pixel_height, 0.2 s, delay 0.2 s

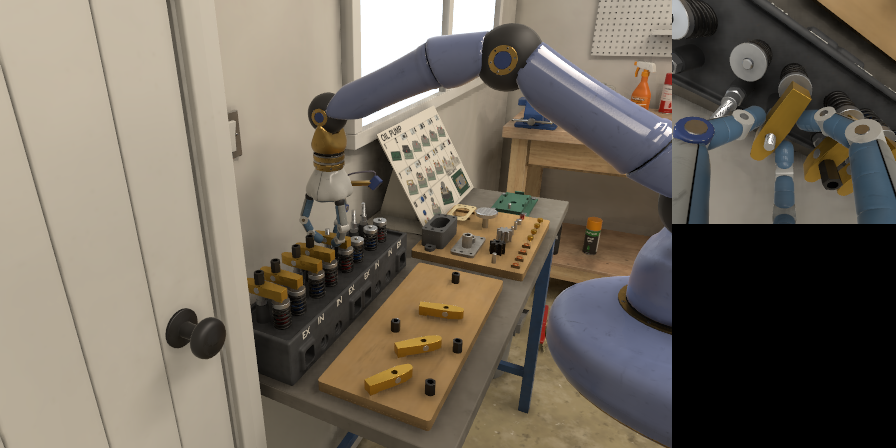R -27 442 948, -3 100 3, -49 1 -87, 31, tips 0 -27 146, 18 11 145, -18 11 145. Base. Camera 594, -1 40 92, 100 3 0

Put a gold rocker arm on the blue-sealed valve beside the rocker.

R329234155500500500509t500499500i505503501m495502501 B500500500
